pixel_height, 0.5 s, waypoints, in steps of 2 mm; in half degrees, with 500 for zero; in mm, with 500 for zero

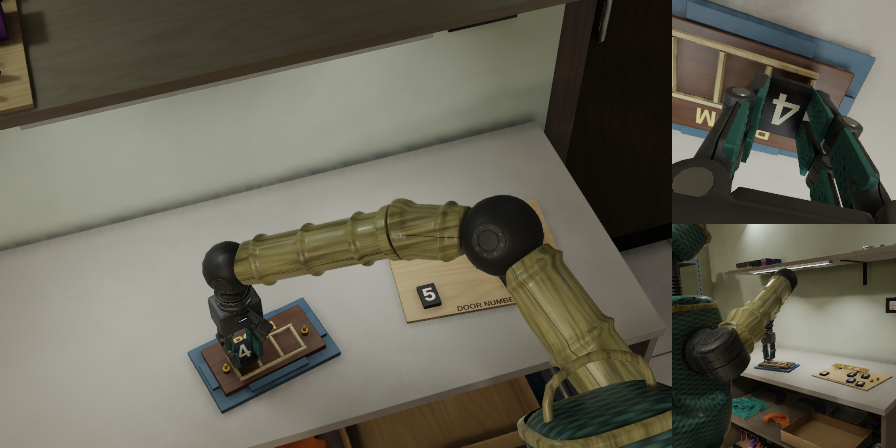R -219 1575 1060, 0 100 -1, -87 0 -50, 35. Camera 2471, -2 76 65, 100 3 0

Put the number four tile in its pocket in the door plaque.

R243353436501501500465
